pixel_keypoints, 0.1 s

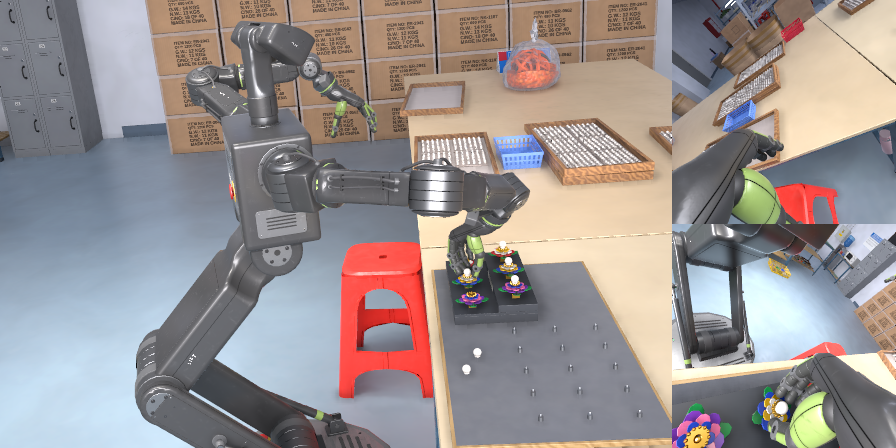R 289 102 1768, 9 93 35, -68 -19 70, 25, tips 15 27 124, 21 67 126, 4 66 125, -13 67 121, -28 69 109. L 50 -264 2283, 9 93 35, -97 16 -17, 96, tips 15 12 123, 21 -106 124, 4 -106 125, -13 -107 122, -28 -104 102. Base. Camera 815, -9 -93 -35

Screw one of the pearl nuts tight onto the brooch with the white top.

R627491501639569504620566497t499499500i500500500m500500500r500500500l500500500 L513298500 B500500500
